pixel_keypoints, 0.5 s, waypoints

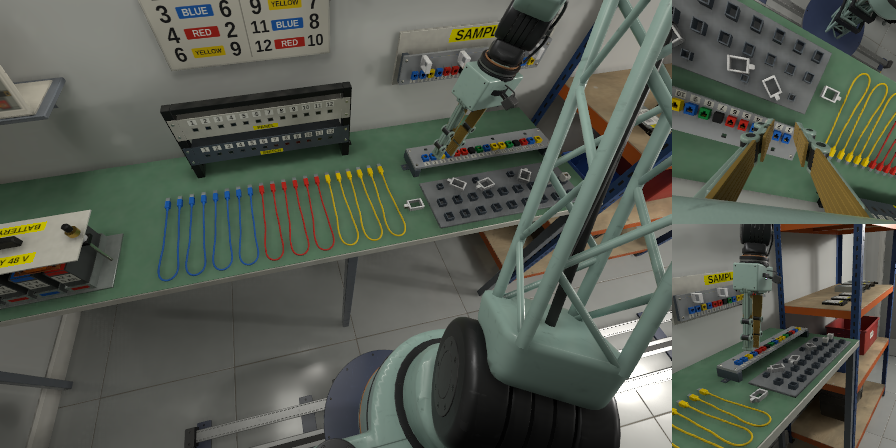R 323 -222 879, -17 55 82, -88 29 -38, 40. Base. Camera 1579, 0 -55 -84

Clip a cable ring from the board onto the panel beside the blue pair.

R672374490635404493628415474 B500500500
